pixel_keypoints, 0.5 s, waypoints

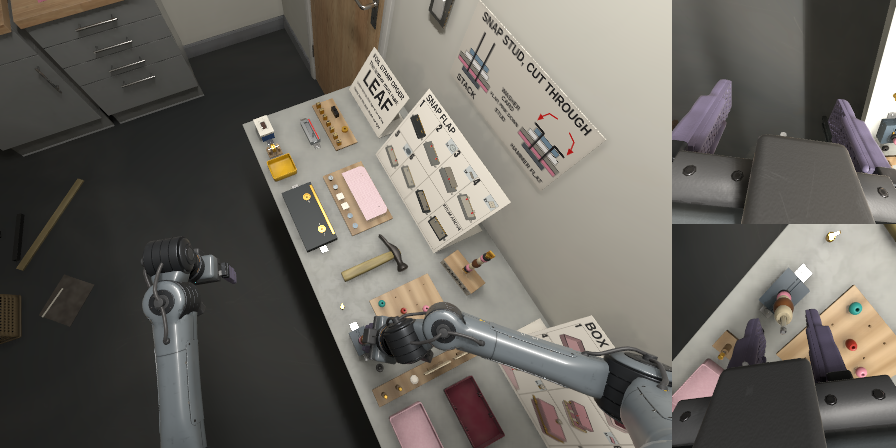R 86 288 820, -24 31 92, 18 -92 35, 40. L -300 136 783, 0 36 93, 99 -16 6, 94. Base. Camera 1043, 0 -36 -93

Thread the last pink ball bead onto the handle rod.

R575649452553669461560632461 L354566501399577501351589501 B500500500
